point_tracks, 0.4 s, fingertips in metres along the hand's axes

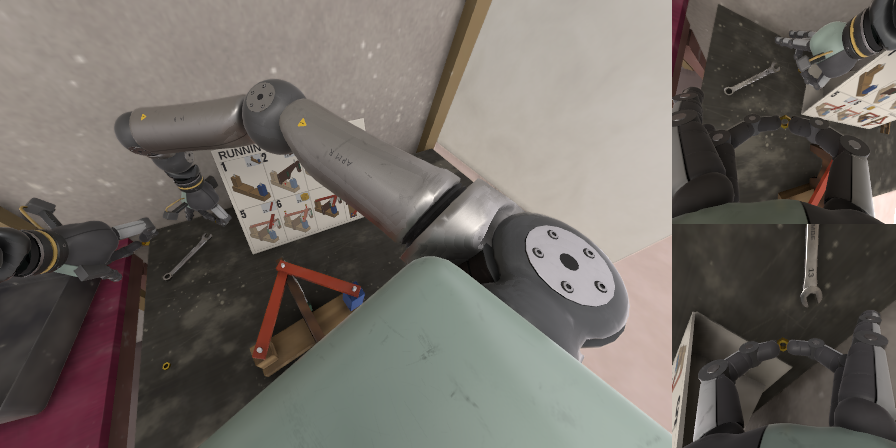R -356 -7 671, -1 61 79, -91 -32 25, 7, tips 0 -14 129, 23 88 141, 0 11 130, -23 89 140. L -389 35 454, 3 -1 100, 79 -61 -3, 7, tips 0 14 129, 23 -90 138, 0 -11 131, -23 -91 139. Base. Camera 587, 0 -62 -79
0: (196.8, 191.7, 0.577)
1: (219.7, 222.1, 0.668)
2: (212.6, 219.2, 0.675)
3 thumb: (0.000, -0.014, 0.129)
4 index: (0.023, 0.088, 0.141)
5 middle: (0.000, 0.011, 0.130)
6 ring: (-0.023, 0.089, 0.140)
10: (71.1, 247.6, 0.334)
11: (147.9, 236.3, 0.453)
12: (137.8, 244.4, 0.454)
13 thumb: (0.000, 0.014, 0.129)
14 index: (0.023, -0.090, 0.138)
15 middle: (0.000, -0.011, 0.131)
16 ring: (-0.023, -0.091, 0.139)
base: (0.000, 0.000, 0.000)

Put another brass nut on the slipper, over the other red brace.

0: (175.6, 164.4, 0.492)
1: (201.3, 202.3, 0.587)
2: (194.3, 200.5, 0.588)
3 thumb: (0.000, -0.009, 0.126)
4 index: (0.023, 0.088, 0.140)
5 middle: (0.000, 0.003, 0.126)
6 ring: (-0.023, 0.081, 0.144)
10: (72.4, 246.6, 0.339)
11: (144.7, 233.1, 0.458)
12: (139.2, 240.8, 0.459)
13 thumb: (0.000, 0.012, 0.128)
15 middle: (0.000, -0.007, 0.129)
16 ring: (-0.023, -0.095, 0.135)
